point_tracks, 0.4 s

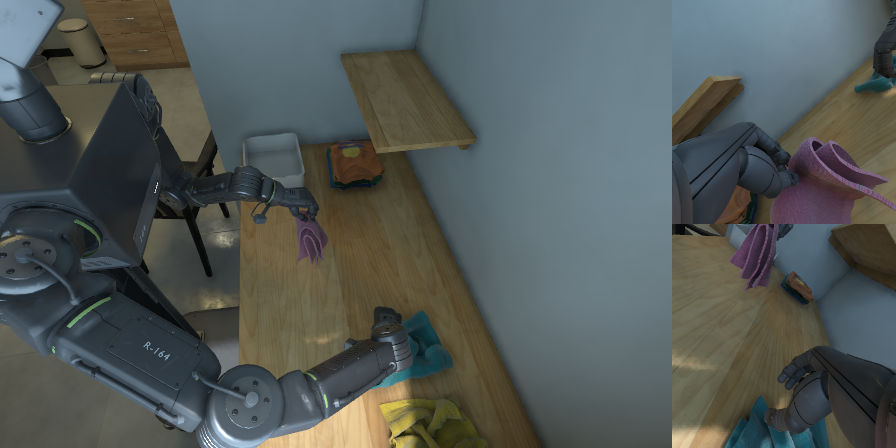R 102 261 806, -2 62 78, 15 -77 62, 34, tips 13 16 104, 18 63 105, 3 63 105, -10 63 102, -23 64 92. L -72 -16 895, 25 56 79, -95 32 8, 2, tips 14 -30 105, 19 -46 107, 5 -44 106, -11 -38 102, -23 -40 92. Base. Camera 864, 2 -62 -78
0: (382.9, 309.1, 0.712)
1: (375.6, 340.4, 0.789)
2: (377.2, 319.1, 0.823)
3: (0.013, 0.016, 0.104)
4: (0.018, 0.063, 0.105)
5: (0.003, 0.063, 0.105)
6: (-0.010, 0.063, 0.102)
7: (-0.023, 0.064, 0.092)
10: (293.0, 188.9, 0.800)
11: (304.8, 218.3, 0.896)
12: (312.6, 215.7, 0.894)
13: (0.014, -0.030, 0.105)
14: (0.019, -0.046, 0.107)
15: (0.005, -0.044, 0.106)
16: (-0.011, -0.038, 0.102)
17: (-0.023, -0.040, 0.092)
base: (0.000, 0.000, 0.000)

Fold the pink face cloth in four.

0: (382.9, 309.1, 0.712)
1: (375.6, 340.3, 0.790)
2: (377.2, 319.2, 0.823)
3: (0.013, 0.017, 0.105)
4: (0.018, 0.062, 0.106)
5: (0.003, 0.062, 0.104)
10: (297.7, 175.1, 0.826)
11: (308.8, 205.2, 0.922)
12: (315.5, 202.9, 0.920)
13: (0.018, -0.065, 0.085)
14: (0.016, -0.022, 0.095)
15: (0.004, -0.032, 0.100)
16: (-0.010, -0.039, 0.102)
